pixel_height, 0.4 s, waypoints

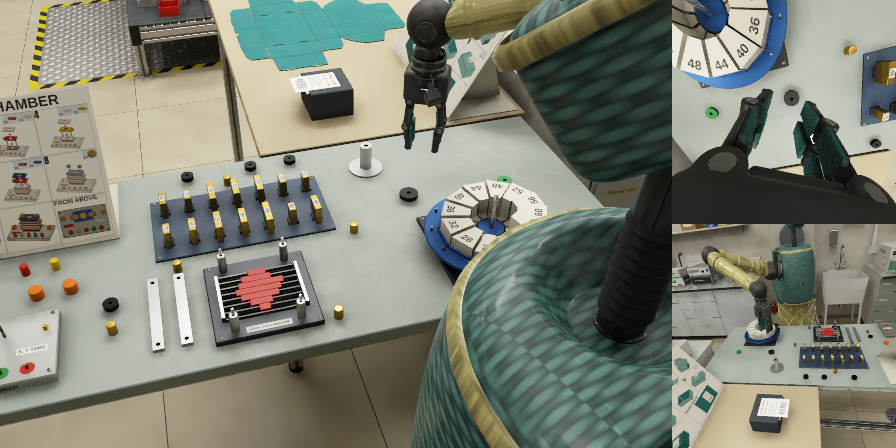R 161 731 1137, 1 100 -2, -96 1 26, 40. Base. Camera 899, -1 64 77, 100 1 0

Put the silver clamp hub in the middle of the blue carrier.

R389123154501477500500 B500500500
